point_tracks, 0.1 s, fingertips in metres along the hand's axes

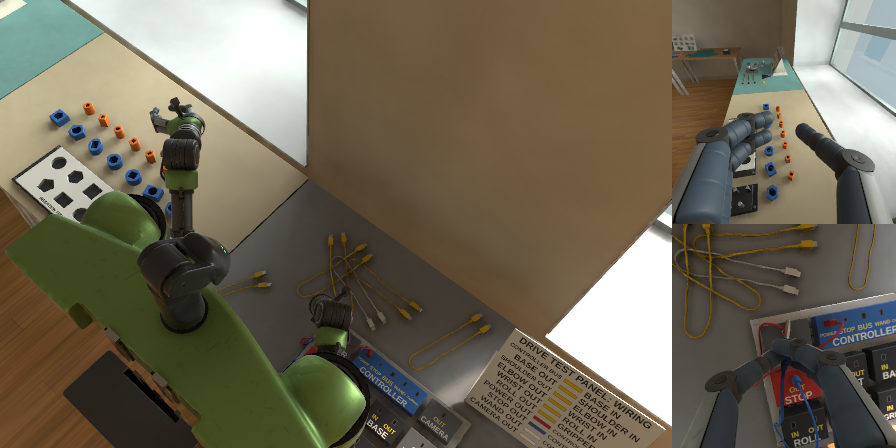R 2 271 1715, 26 39 89, 70 56 -45, 0, tips 0 -8 143, 12 -4 142, -12 12 146. L -450 -296 1619, -63 -44 64, 77 -48 42, 24, tips 0 21 145, 12 -19 146, -12 -20 147. Base. Camera 1762, 4 -52 -86
0: (324.0, 308.4, 1.609)
1: (333.2, 317.4, 1.719)
2: (338.2, 322.0, 1.711)
3 thumb: (0.000, -0.008, 0.143)
4 index: (0.012, -0.004, 0.142)
5 middle: (-0.012, 0.012, 0.146)
10: (185.9, 126.3, 1.542)
11: (171.8, 107.7, 1.629)
12: (157.0, 114.5, 1.610)
13 thumb: (0.000, 0.021, 0.145)
14 index: (0.012, -0.019, 0.146)
15 middle: (-0.012, -0.020, 0.147)
base: (0.000, 0.000, 0.000)

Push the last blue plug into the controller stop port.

0: (345.3, 308.6, 1.595)
1: (346.2, 322.2, 1.703)
2: (350.0, 328.0, 1.694)
3 thumb: (0.000, 0.011, 0.131)
4 index: (0.012, -0.015, 0.136)
5 middle: (-0.012, -0.013, 0.133)
